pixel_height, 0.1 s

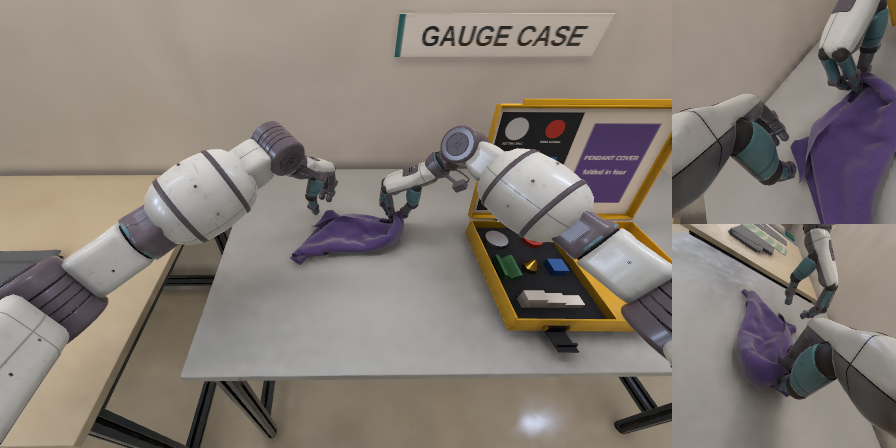R 162 543 584, -3 100 0, -96 -3 27, 0, tips 21 44 154, 31 60 154, 10 59 154. L -41 516 610, 1 100 1, -47 2 -88, 40, tips 22 -28 153, 30 -88 154, 6 -88 154. Base. Head 0 45. Camera 593, 0 70 71, 100 0 0

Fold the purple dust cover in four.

R393214050t505539482i497476487m497490495 L323206057501510500495t500498500i500501500m500501500
